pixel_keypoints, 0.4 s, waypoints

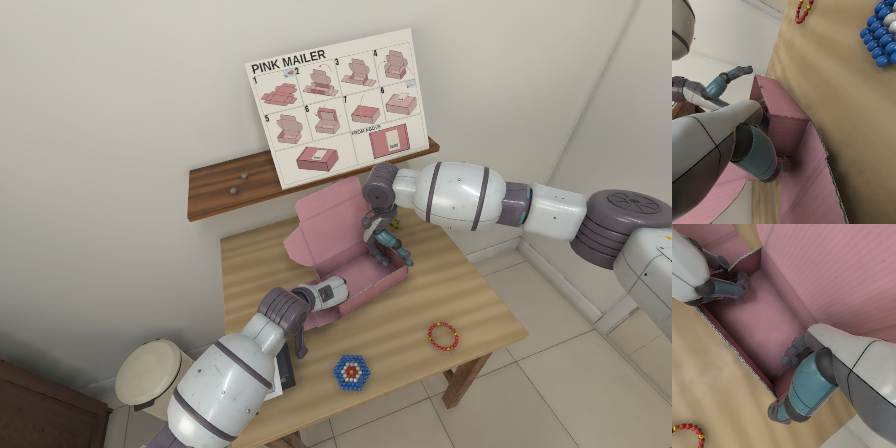R 172 104 863, 59 77 23, -48 11 87, 76, tips 21 12 154, 30 104 155, 9 112 155. L -29 196 864, -15 17 97, -91 37 -20, 0, tips 17 -47 152, 25 -65 154, 7 -65 154. Base. Camera 1551, -11 -69 -71

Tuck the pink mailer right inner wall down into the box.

R530502520566545520547549510t499498500i500502499m496490499 L495611525486610520492605521t508474490i503519492m500507496 B500500500
